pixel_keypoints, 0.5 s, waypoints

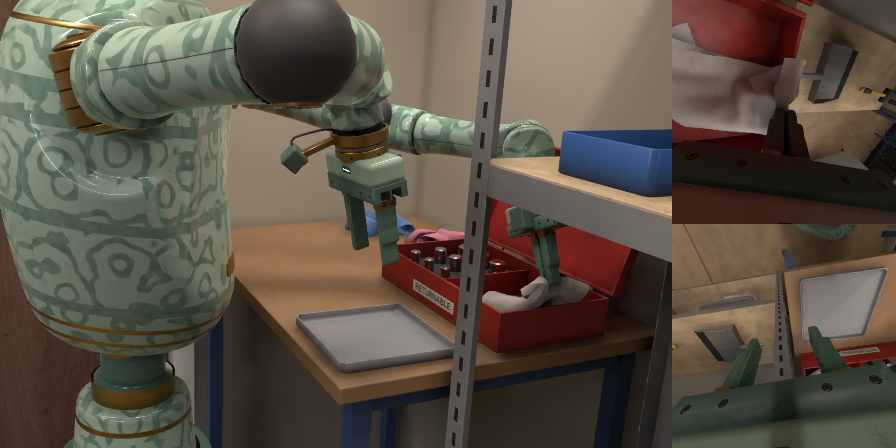R 48 28 914, 14 93 34, -48 -24 84, 60. L 328 83 1120, 13 98 -16, 38 -19 -91, 3. Base. Camera 449, 5 -97 -25

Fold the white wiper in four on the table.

R525394501554545500521520500 L685465527701574529695577525 B500500499
